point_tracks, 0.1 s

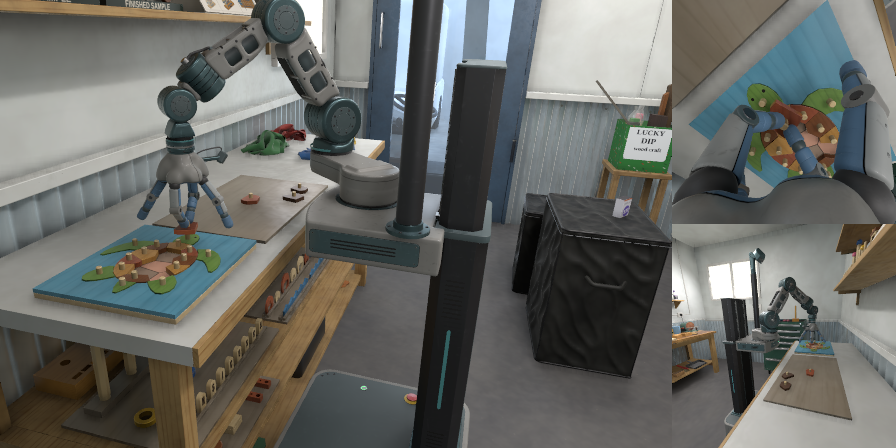R -343 -11 1149, -3 93 37, -13 36 -92, 5, tips 0 -12 155, 99 0 155, 0 12 156, -107 0 151. Base. Camera 1309, 3 -93 -36
0: (181.4, 167.6, 1.105)
1: (187.8, 216.4, 1.160)
2: (183.4, 220.2, 1.137)
3: (0.000, -0.012, 0.155)
4: (0.099, 0.000, 0.155)
5: (0.000, 0.012, 0.156)
6: (-0.107, 0.000, 0.151)
base: (0.000, 0.000, 0.000)

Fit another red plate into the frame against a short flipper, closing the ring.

0: (168.8, 175.5, 1.045)
1: (174.5, 226.9, 1.098)
2: (172.9, 230.4, 1.080)
3: (0.000, 0.005, 0.145)
4: (0.097, 0.000, 0.156)
5: (0.000, -0.015, 0.137)
6: (-0.106, 0.000, 0.151)
